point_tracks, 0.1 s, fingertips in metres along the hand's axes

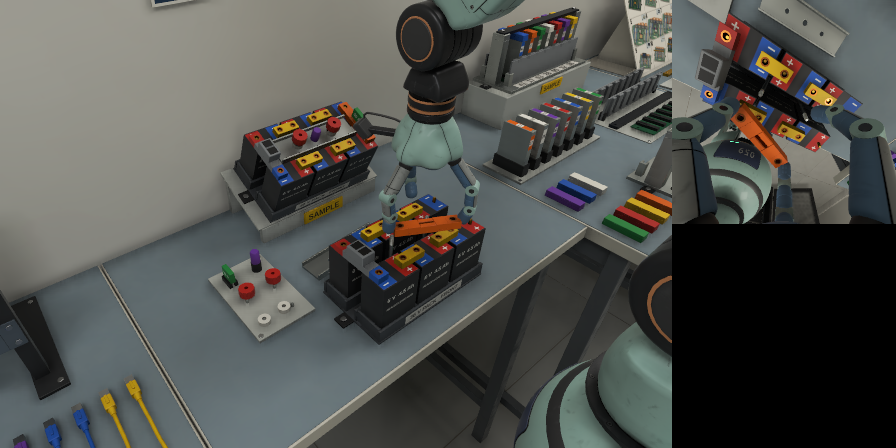R 124 -25 706, 3 78 63, 77 -42 48, 96, tips 0 -63 146, 37 21 146, -54 32 146. Base. Camera 584, -1 -79 -62
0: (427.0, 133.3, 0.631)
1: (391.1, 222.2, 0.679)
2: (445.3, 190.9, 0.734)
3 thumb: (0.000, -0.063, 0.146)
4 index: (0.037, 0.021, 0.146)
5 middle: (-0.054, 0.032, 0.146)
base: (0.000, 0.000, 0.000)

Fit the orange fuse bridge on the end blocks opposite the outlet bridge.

0: (441.2, 127.2, 0.651)
1: (404.5, 206.3, 0.715)
2: (462.7, 189.2, 0.740)
3 thumb: (0.001, -0.051, 0.147)
4 index: (0.038, 0.022, 0.146)
5 middle: (-0.042, 0.016, 0.146)
